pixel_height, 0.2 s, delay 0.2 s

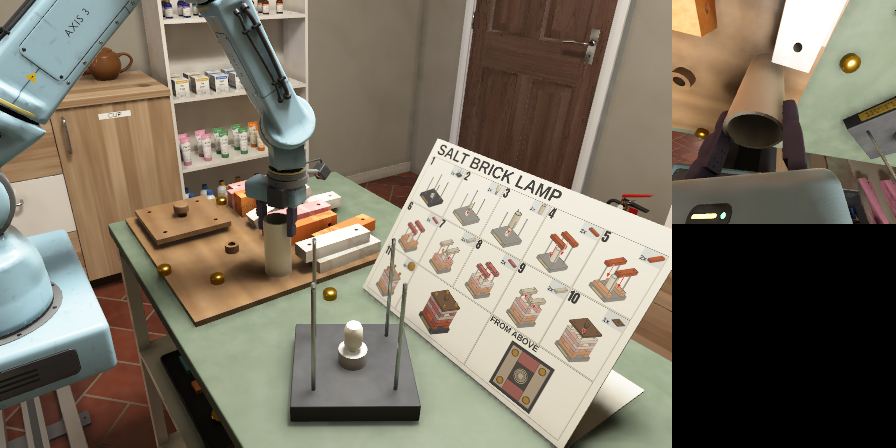R -77 436 822, 0 100 0, 90 0 -44, 49. Base. Camera 544, 1 46 89, 100 -2 0

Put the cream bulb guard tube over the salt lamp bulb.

R288216132500498500494 B500500500
